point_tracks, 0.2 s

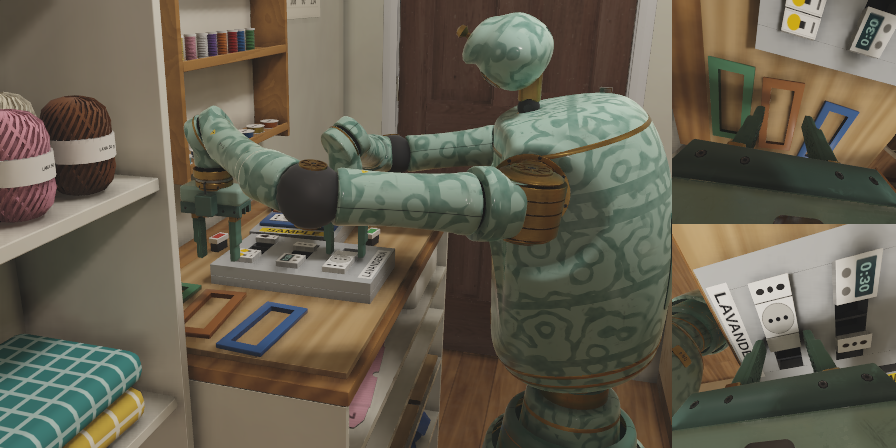R 19 48 1341, 1 95 31, -95 -9 29, 53. L -206 48 1221, 0 95 31, 95 9 -29, 53. Base. Camera 532, 0 -95 -31
0: (344.8, 187.4, 1.303)
1: (363.0, 249.7, 1.330)
2: (326.9, 245.8, 1.351)
10: (213.7, 184.3, 1.184)
11: (236.5, 252.8, 1.211)
12: (199.0, 248.6, 1.232)
base: (0.000, 0.000, 0.000)

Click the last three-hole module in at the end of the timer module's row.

0: (346.7, 179.7, 1.309)
1: (364.8, 241.9, 1.335)
2: (328.9, 238.0, 1.357)
10: (207.7, 189.1, 1.165)
11: (231.1, 258.6, 1.191)
12: (193.0, 254.3, 1.212)
